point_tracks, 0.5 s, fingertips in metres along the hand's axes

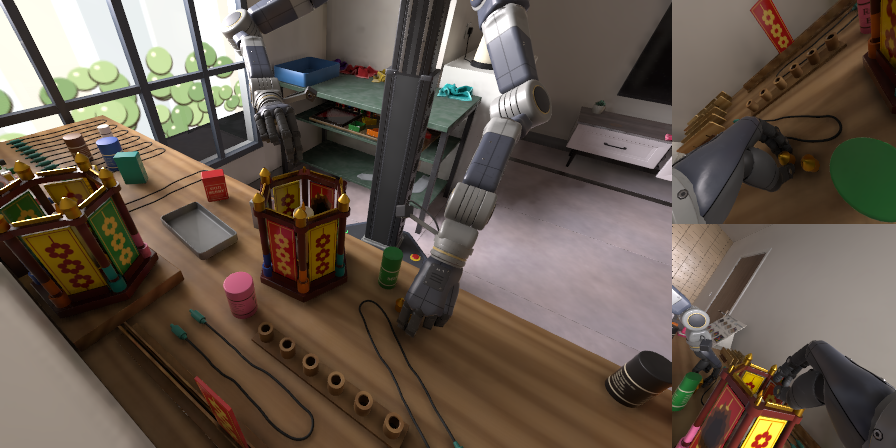R -83 -135 619, 27 96 -10, 15 -14 -98, 2, tips 15 38 125, 24 55 127, 6 56 125, -10 40 66, -22 39 59. L 144 182 592, -4 77 64, 54 -52 67, 11, tips 15 -35 124, 24 -62 124, 6 -59 125, -10 -43 56, -22 -42 51. Base. Camera 1307, 4 -77 -64
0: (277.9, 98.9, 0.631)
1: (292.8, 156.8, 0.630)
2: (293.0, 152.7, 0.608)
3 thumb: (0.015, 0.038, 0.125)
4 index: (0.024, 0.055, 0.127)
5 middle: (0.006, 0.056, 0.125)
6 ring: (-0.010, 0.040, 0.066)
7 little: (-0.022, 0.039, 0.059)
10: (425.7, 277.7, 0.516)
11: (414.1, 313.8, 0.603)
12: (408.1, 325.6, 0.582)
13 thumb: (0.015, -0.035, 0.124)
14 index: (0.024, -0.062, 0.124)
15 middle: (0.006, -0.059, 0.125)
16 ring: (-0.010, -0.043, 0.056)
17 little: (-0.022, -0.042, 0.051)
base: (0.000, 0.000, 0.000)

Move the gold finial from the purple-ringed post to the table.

0: (277.9, 98.9, 0.631)
1: (292.8, 156.5, 0.629)
2: (293.0, 152.9, 0.610)
3 thumb: (0.016, 0.054, 0.121)
4 index: (0.023, 0.045, 0.123)
5 middle: (0.006, 0.049, 0.123)
6 ring: (-0.010, 0.040, 0.063)
7 little: (-0.021, 0.039, 0.056)
10: (425.5, 278.2, 0.518)
11: (416.2, 309.9, 0.612)
12: (405.7, 330.3, 0.577)
13 thumb: (0.014, -0.021, 0.124)
14 index: (0.024, -0.073, 0.125)
15 middle: (0.006, -0.073, 0.125)
16 ring: (-0.010, -0.042, 0.059)
17 little: (-0.022, -0.041, 0.053)
